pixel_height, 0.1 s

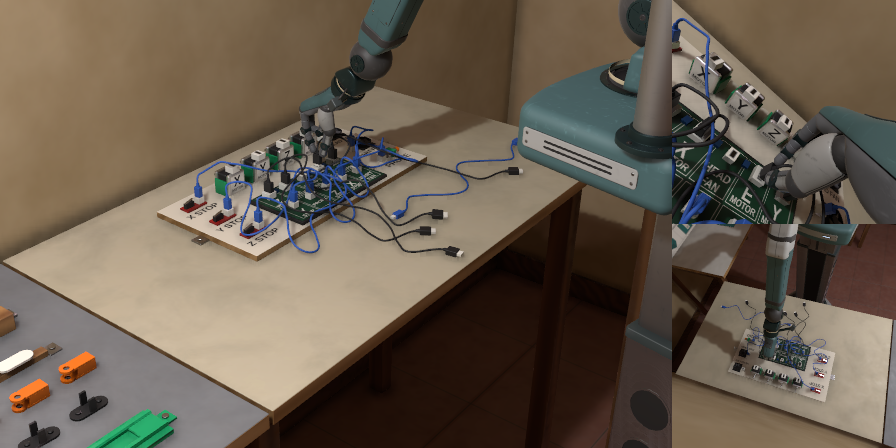R -39 798 1726, -1 100 2, -74 -2 68, 2, tips 15 35 125, 16 59 126, 7 44 74. Base. Camera 867, 0 49 87, 100 1 0

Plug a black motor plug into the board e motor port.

R317148067500500500498t500505499i500495499m500500500 B500500500
